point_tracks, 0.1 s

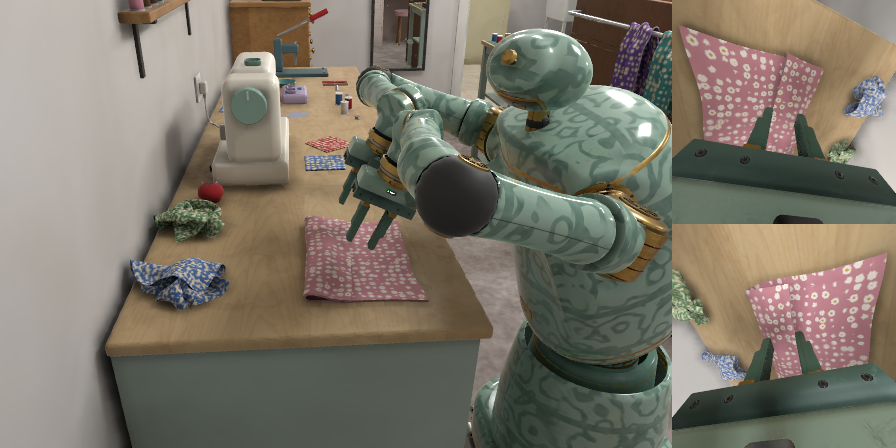R 34 -46 1110, -42 82 39, 91 36 23, 32. L 47 24 974, -42 82 39, -91 -36 -23, 32. Base. Camera 686, 0 -89 -46
0: (379.0, 148.6, 1.062)
1: (340.5, 195.6, 1.104)
2: (363.5, 204.9, 1.116)
10: (392.5, 179.3, 0.927)
11: (348.1, 231.6, 0.968)
12: (374.3, 241.8, 0.980)
base: (0.000, 0.000, 0.000)

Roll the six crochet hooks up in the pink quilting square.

0: (383.4, 149.8, 1.064)
1: (343.8, 197.3, 1.105)
2: (375.5, 208.0, 1.119)
10: (397.5, 180.5, 0.929)
11: (351.8, 233.2, 0.970)
12: (387.8, 245.0, 0.984)
